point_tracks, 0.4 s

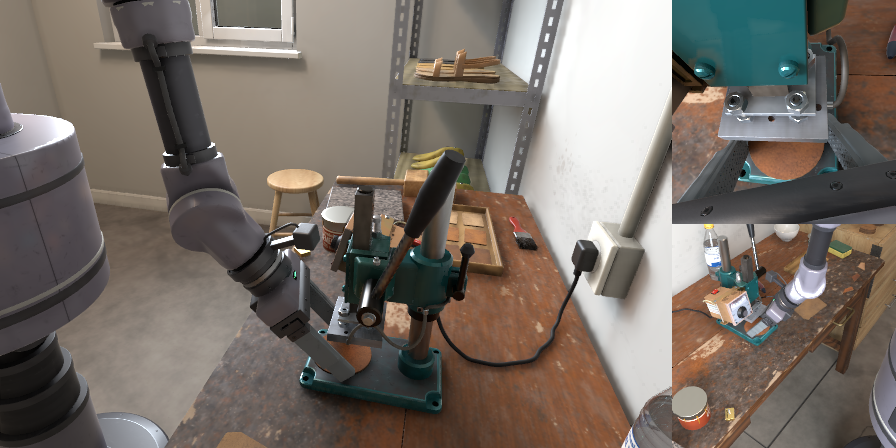R 6 169 585, 59 70 39, 6 45 -89, 83. Camera 447, 3 -89 -45
0: (283.8, 288.8, 0.538)
1: (336.7, 319.8, 0.630)
2: (341.8, 371.9, 0.539)

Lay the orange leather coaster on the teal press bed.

0: (283.8, 288.8, 0.538)
1: (336.5, 317.6, 0.635)
2: (342.0, 375.3, 0.534)
